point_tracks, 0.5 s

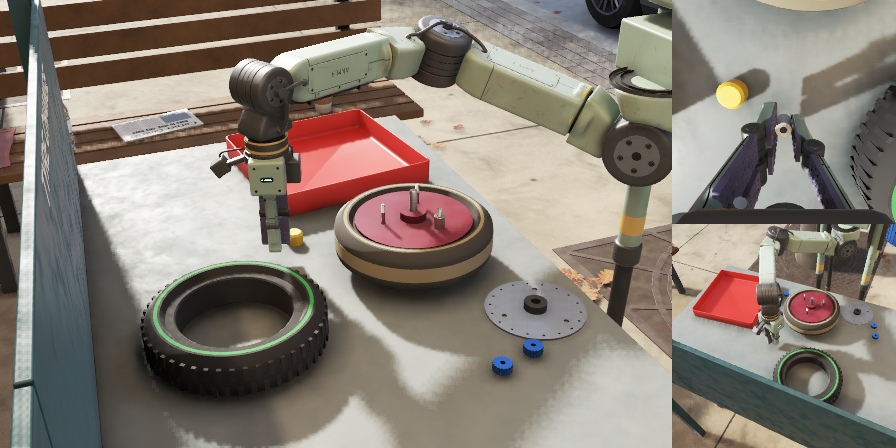R -94 21 1240, 4 87 49, 0 49 -87, 13. Camera 1547, -4 -87 -49
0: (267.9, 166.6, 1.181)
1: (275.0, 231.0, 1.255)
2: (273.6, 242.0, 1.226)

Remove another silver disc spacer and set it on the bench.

0: (268.6, 178.4, 1.191)
1: (274.8, 244.0, 1.258)
2: (273.8, 250.6, 1.241)
